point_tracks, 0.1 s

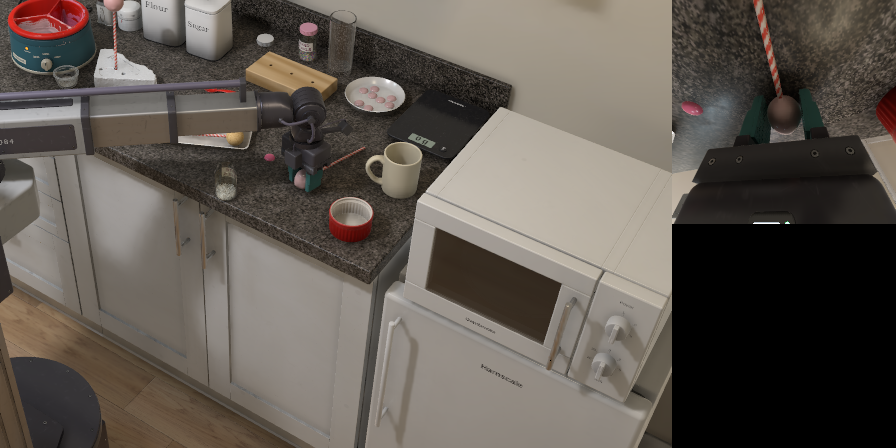R -66 -97 2077, -5 74 68, 72 49 -48, 36. Base. Camera 1359, 6 -73 -68
0: (305.9, 132.1, 1.996)
1: (294.8, 171.1, 2.091)
2: (313.4, 183.5, 2.064)
base: (0.000, 0.000, 0.000)

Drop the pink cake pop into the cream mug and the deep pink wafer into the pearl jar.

0: (305.6, 132.5, 1.995)
1: (295.1, 171.2, 2.090)
2: (313.3, 183.3, 2.064)
